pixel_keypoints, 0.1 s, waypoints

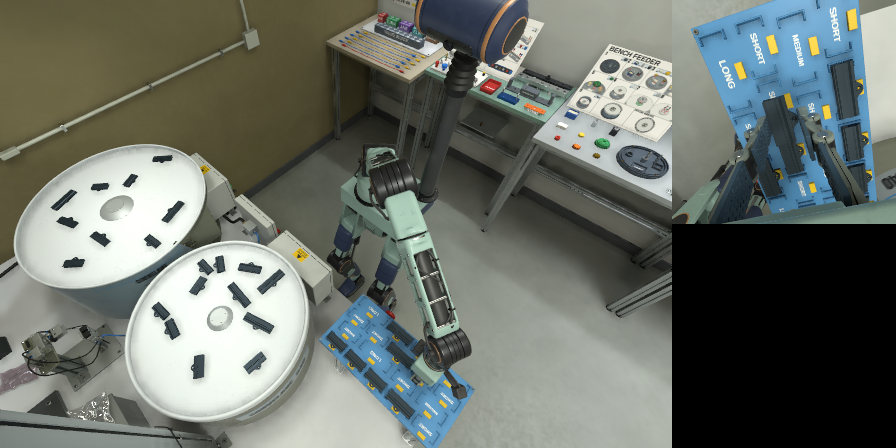R 234 406 899, 2 57 82, -70 60 -39, 36. Base. Camera 1011, -3 -57 -82

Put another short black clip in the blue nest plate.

R598709506594713503584734507 B501499500
